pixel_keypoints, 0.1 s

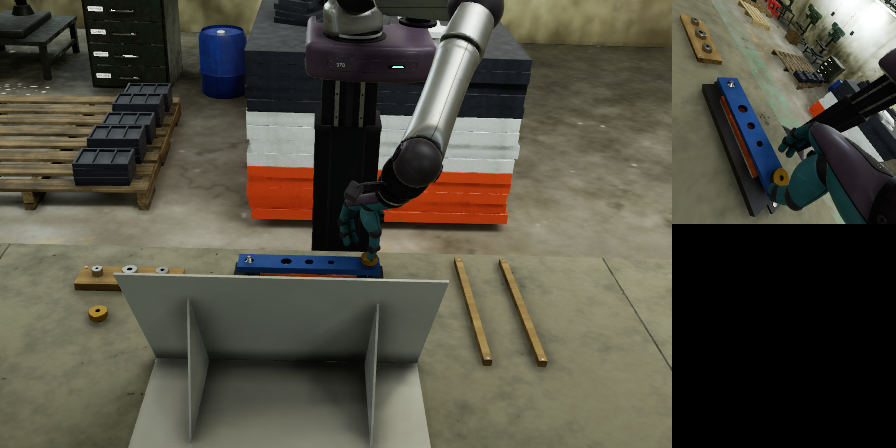R 44 39 1299, -4 87 49, -55 -43 71, 46, tips 14 16 124, 23 77 125, 6 78 125, -10 40 66, -22 39 59. Base. Camera 771, 4 -87 -49

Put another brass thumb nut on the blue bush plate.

R488440484497543483475517486t500499500i500501500m500500500r500500500l500500500 B500500500
